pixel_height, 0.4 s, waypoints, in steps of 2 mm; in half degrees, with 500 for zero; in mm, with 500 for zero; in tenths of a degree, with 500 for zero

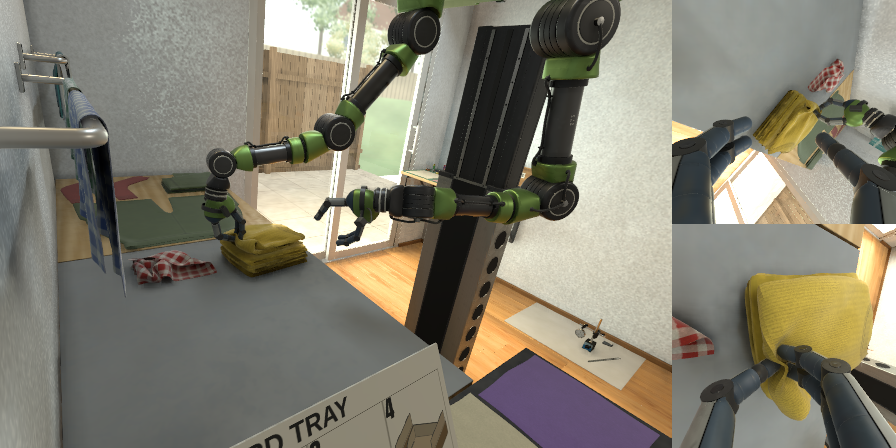R -252 457 986, 35 87 35, 60 -50 62, 0, tips 0 -11 144, 12 1 145, -12 4 147. L 28 341 849, -63 72 28, -75 -66 0, 69, tips 0 44 145, 12 -42 147, -12 -43 146. Base. Camera 1382, 4 36 93, 99 -12 0

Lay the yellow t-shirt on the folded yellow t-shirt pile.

R233238459500500500500t500529483i500479487m500475485 L330227521500500500501t500500500i500499500m500500500 B500500500
